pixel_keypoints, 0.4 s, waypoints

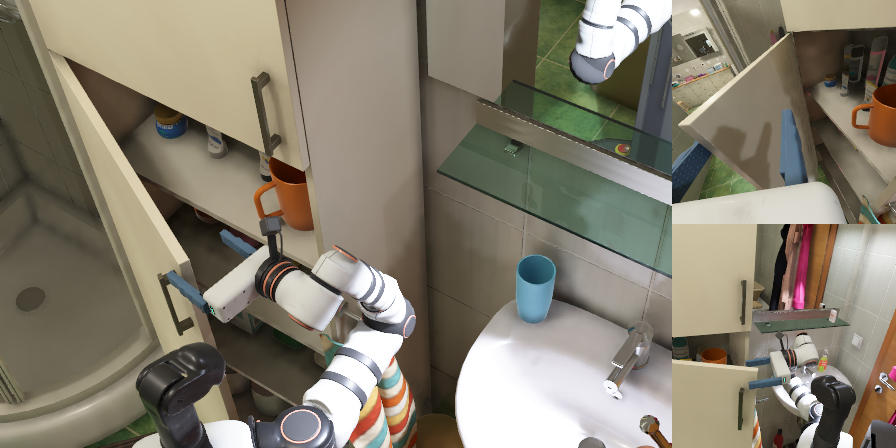R -173 27 1712, -67 -43 60, 72 -58 38, 96. Camera 2631, -9 -63 -77

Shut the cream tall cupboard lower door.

R437574501360554502415490501
